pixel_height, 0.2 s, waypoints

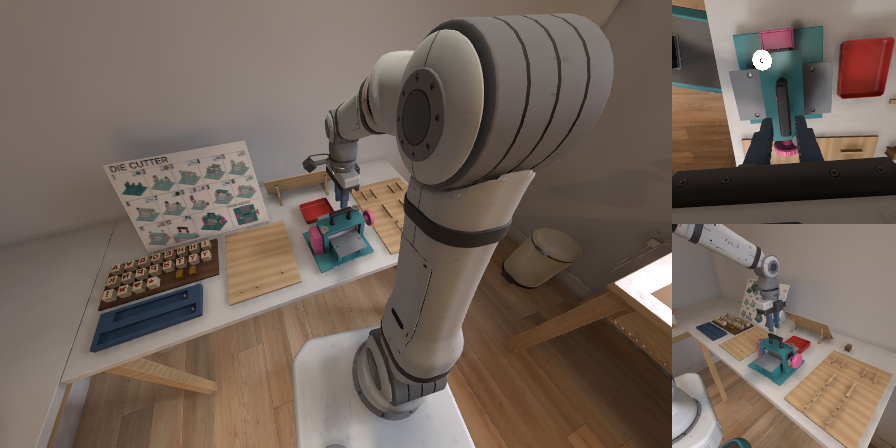R 16 452 490, 0 100 1, -42 -1 91, 24. Base. Camera 657, 0 75 66, 100 0 0

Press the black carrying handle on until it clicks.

R341194227498500500500 B500500500
